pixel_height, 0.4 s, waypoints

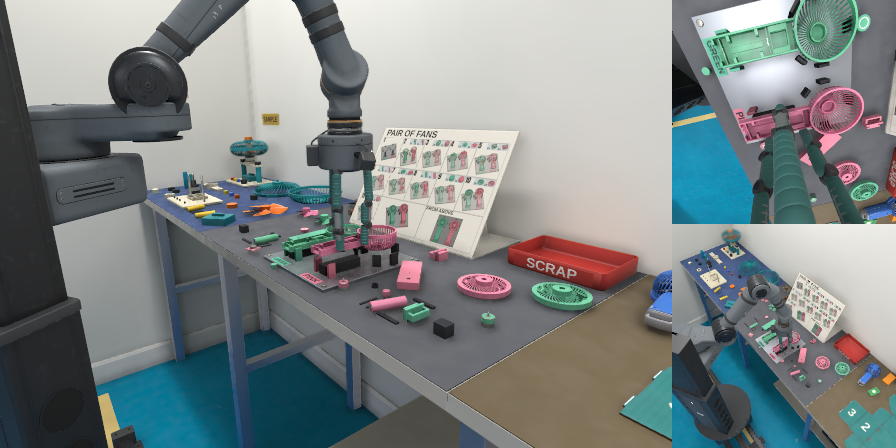R 14 249 801, 0 100 1, 42 0 91, 51. Base. Camera 319, -1 26 96, 100 3 0

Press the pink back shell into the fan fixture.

R347242062500500499497 B500500500
